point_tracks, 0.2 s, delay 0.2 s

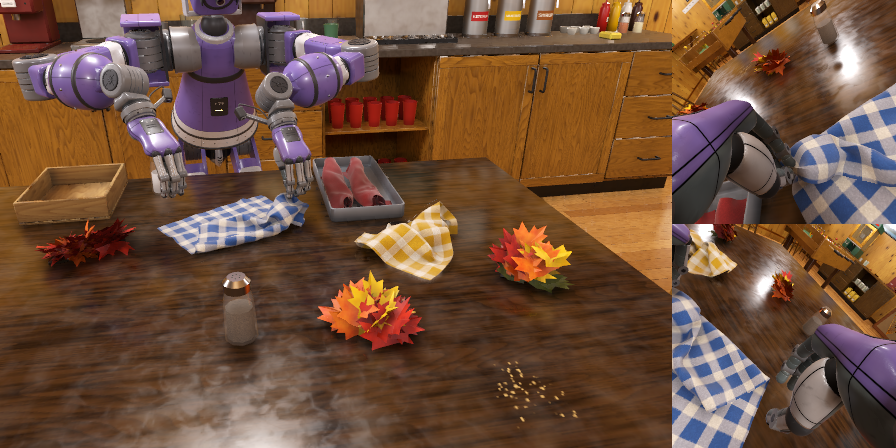R -326 -75 1037, 4 92 40, 66 28 -70, 32, tips 15 23 124, 21 70 126, 4 70 126, -12 71 121. L -99 -72 1139, 2 92 40, -46 -35 82, 0, tips 14 -44 122, 21 -56 125, 5 -55 123, -13 -54 122. Base. Camera 1258, 0 -90 -44
0: (160.3, 125.6, 0.989)
1: (165.3, 182.6, 1.055)
2: (176.7, 188.4, 1.019)
3: (0.015, 0.023, 0.124)
4: (0.021, 0.070, 0.126)
5: (0.004, 0.070, 0.126)
6: (-0.012, 0.071, 0.121)
10: (286.3, 136.0, 1.091)
11: (287.7, 188.7, 1.147)
12: (291.2, 191.5, 1.131)
13: (0.014, -0.044, 0.122)
14: (0.021, -0.056, 0.125)
15: (0.005, -0.055, 0.123)
16: (-0.013, -0.054, 0.122)
base: (0.000, 0.000, 0.000)

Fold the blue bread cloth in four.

0: (158.6, 128.0, 1.000)
1: (163.3, 184.3, 1.066)
2: (175.0, 190.1, 1.030)
4: (0.022, 0.070, 0.126)
6: (-0.013, 0.071, 0.121)
10: (288.5, 145.4, 1.097)
11: (290.2, 197.6, 1.152)
12: (293.8, 200.3, 1.136)
13: (0.017, -0.057, 0.116)
14: (0.020, -0.047, 0.121)
15: (0.005, -0.053, 0.122)
